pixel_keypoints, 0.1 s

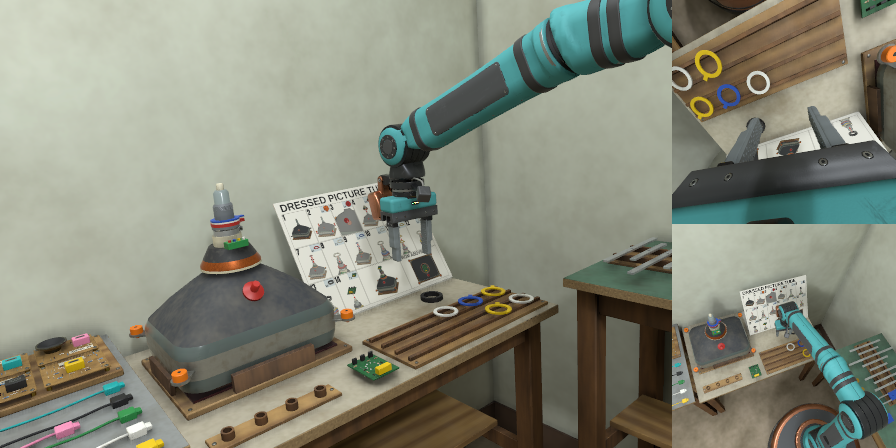R 159 58 1064, 10 97 20, -89 18 -42, 65. Camera 433, -10 -97 -20

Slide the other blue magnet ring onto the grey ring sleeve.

R596478521615553522584567518
